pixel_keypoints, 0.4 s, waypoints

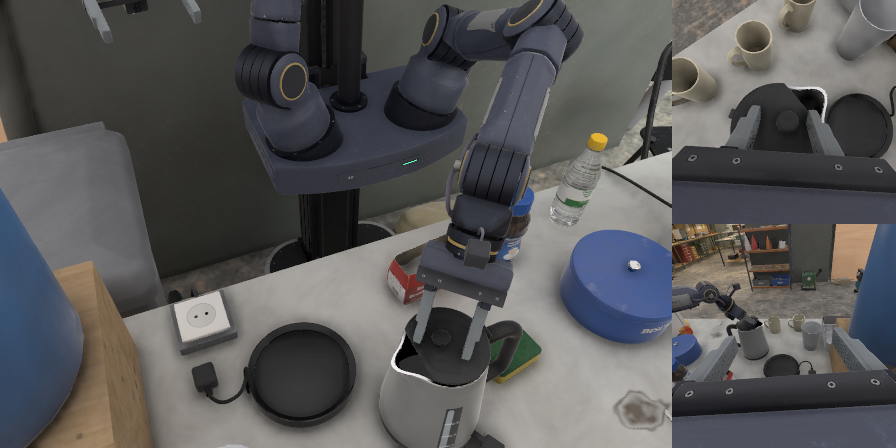R -248 -272 722, 47 79 -40, -87 35 -35, 110. L 141 152 702, -22 95 24, -93 -28 25, 53. Camera 839, 1 -68 -73

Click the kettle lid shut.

R288129501362181501267212501 L630554520576665519632694518
